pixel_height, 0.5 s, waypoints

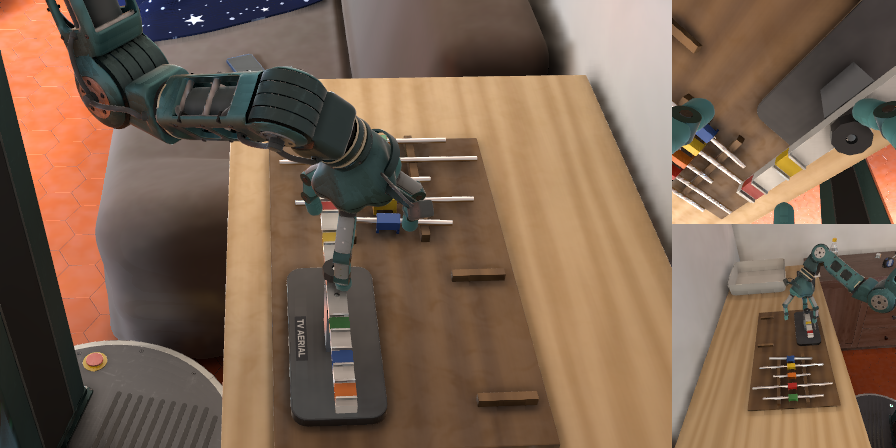R 41 778 825, 3 99 15, -95 8 -29, 115, tips 0 -66 153, 57 33 153, -57 33 153. Camera 916, 2 68 73, 100 -2 0

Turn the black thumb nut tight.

R331221138500501500502t500500500i502501499m500500500
